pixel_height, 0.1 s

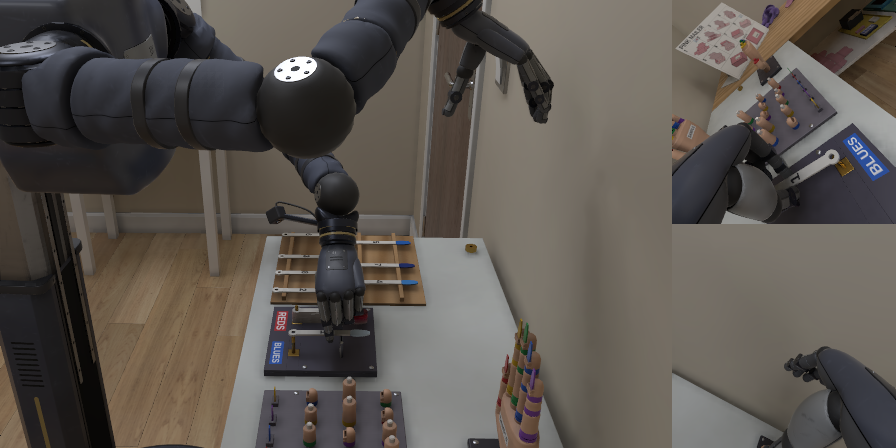R 213 274 889, 0 100 0, 100 0 -6, 96, tips 15 -12 123, 21 106 124, 4 106 125, -13 107 122, -28 104 102. L -6 646 901, 3 100 -8, 1 8 100, 2, tips 15 -34 125, 16 -58 126, 7 -43 72, -9 -41 63, -22 -39 57. Camera 699, 0 45 89, 100 0 0

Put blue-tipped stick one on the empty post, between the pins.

R492108425500500500500 L329330051500497499498t500496500i500503500m500500500r500500500l500500500
